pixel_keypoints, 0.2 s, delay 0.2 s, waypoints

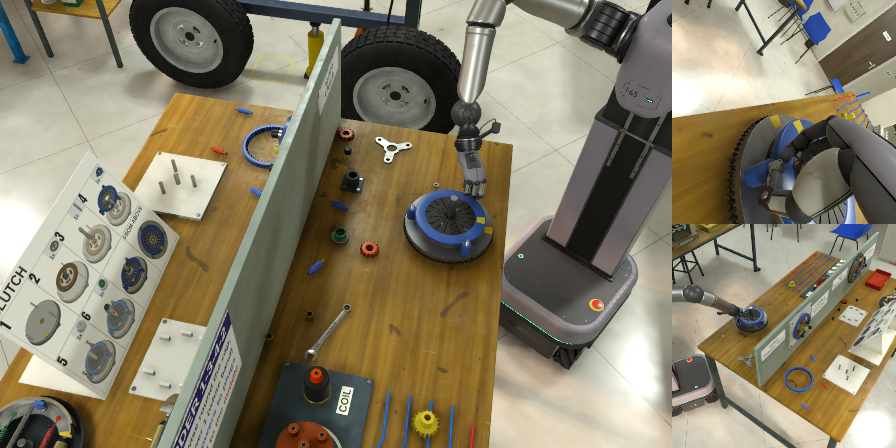R 338 -76 1560, 1 67 75, 17 73 -66, 6, tips 15 26 91, 15 51 92, 5 37 63, -8 34 56. Base. Camera 1244, 0 -63 -78

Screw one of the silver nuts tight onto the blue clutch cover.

R643399501635449499634457503t499500499i500496498m500500499r500500499 B500500500
